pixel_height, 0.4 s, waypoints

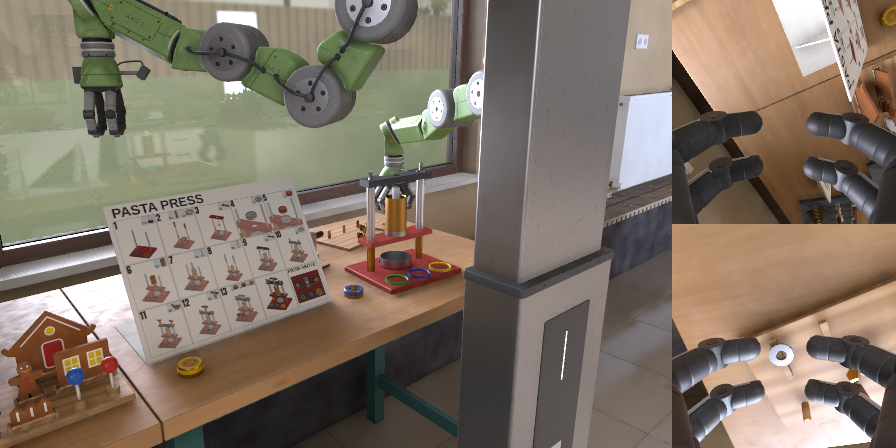R 172 446 1625, 0 100 0, -88 0 -48, 30, tips 18 -23 130, 18 23 130, -18 23 130, -18 -23 130. L -453 126 1063, -1 100 -2, 21 -1 -98, 29, tips 19 23 131, 18 -23 131, -18 -23 131, -18 23 130. Base. Camera 509, -1 28 96, 100 2 0

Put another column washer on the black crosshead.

R393226013501500500499t500500500i500500500m500499500r500500500 L108136383500500500501i500500500m500501500r500500500 B500500500
